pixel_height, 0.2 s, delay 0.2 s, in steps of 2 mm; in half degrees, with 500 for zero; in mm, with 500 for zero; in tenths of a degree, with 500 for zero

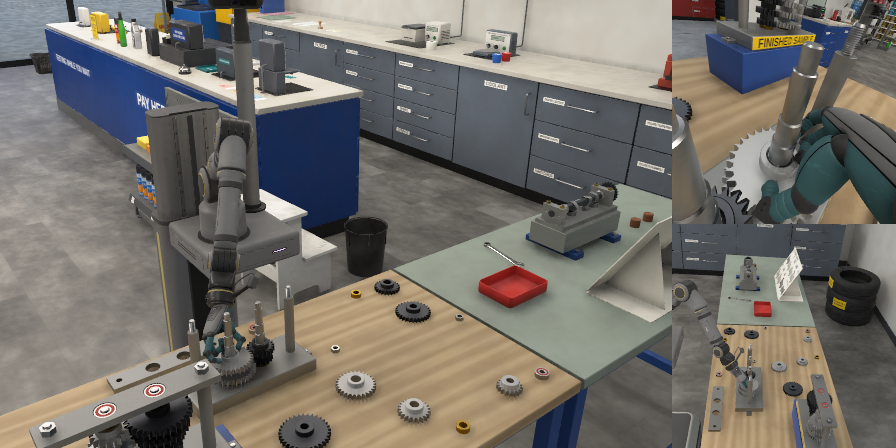R -228 839 1151, 43 85 -31, -59 1 -81, 32, tips 13 9 91, 14 70 91, 5 37 59. Base. Camera 1733, 0 41 91, 100 0 0

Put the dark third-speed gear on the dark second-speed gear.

R219336468500500500498t500502500i500500500m500499504 B500500500
